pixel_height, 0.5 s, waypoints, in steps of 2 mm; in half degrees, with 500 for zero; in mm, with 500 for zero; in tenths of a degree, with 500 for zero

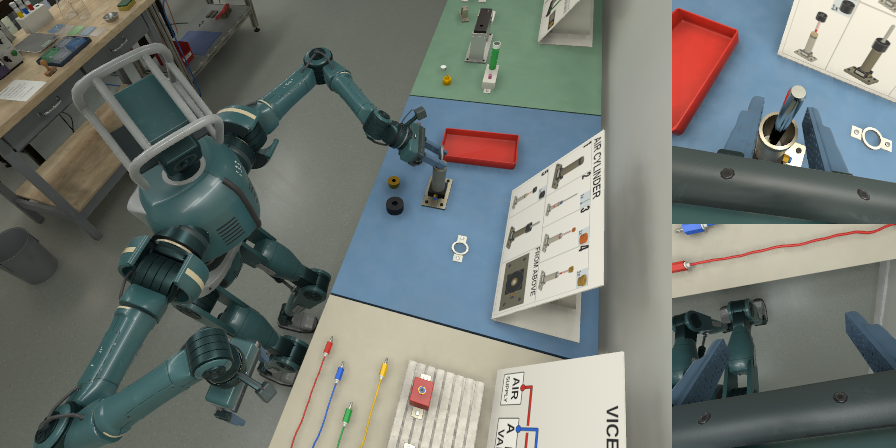R -279 799 209, 0 100 0, -29 0 -96, 110. L 178 835 809, 81 57 -13, -16 -1 -99, 38. Base. Camera 1844, -11 80 59, 99 14 0

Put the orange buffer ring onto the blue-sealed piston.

R250387523 L430157505500500500506 B500500500
